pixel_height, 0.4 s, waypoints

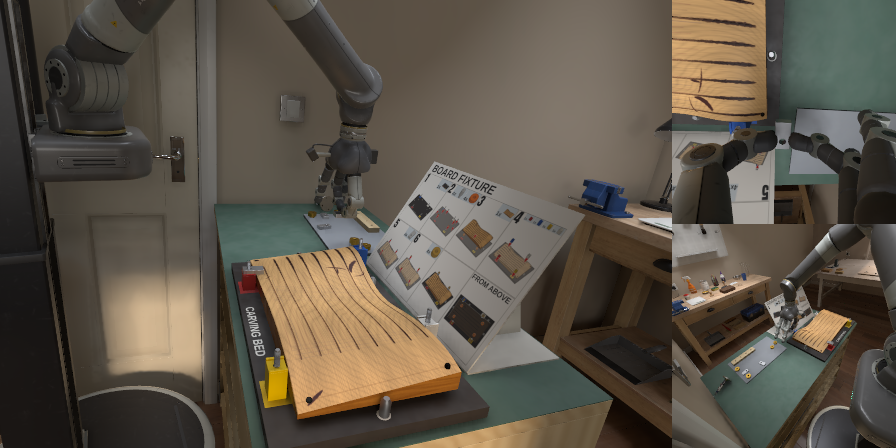R 41 272 910, -3 100 7, -33 -7 94, 12, tips 0 -20 158, 30 103 173, 0 16 160, -30 100 174. Base. Camera 407, 3 32 95, 100 -9 0

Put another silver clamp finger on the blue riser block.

R370227121500500499488t500503499i500499500m500495498r500500500 B500500500
